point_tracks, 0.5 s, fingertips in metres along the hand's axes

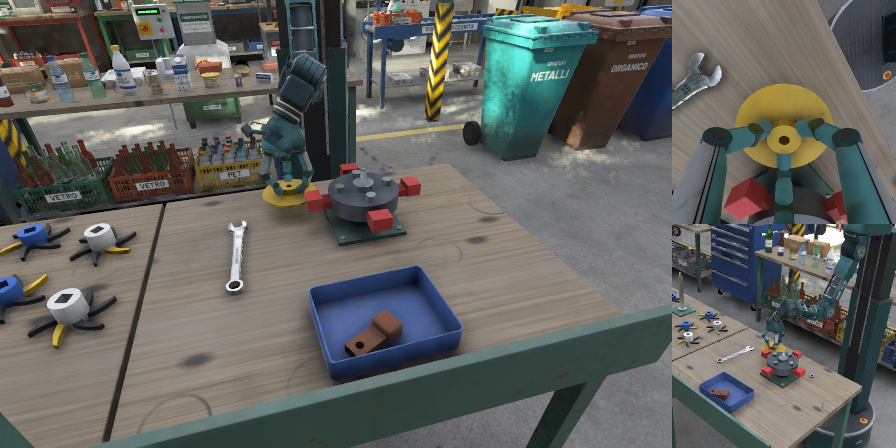R -109 -88 864, 2 82 57, 80 -36 48, 32, tips 0 -24 152, 20 12 152, -22 12 152. Base. Camera 478, -3 -82 -57
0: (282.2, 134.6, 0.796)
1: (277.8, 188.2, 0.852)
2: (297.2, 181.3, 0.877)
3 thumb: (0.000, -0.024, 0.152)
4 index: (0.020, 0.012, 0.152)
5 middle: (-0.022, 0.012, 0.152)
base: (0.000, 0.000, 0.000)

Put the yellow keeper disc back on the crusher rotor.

0: (305.2, 85.8, 0.721)
1: (302.4, 147.6, 0.778)
2: (315.7, 142.6, 0.798)
3 thumb: (0.000, 0.003, 0.138)
4 index: (-0.014, -0.008, 0.128)
5 middle: (0.011, -0.007, 0.130)
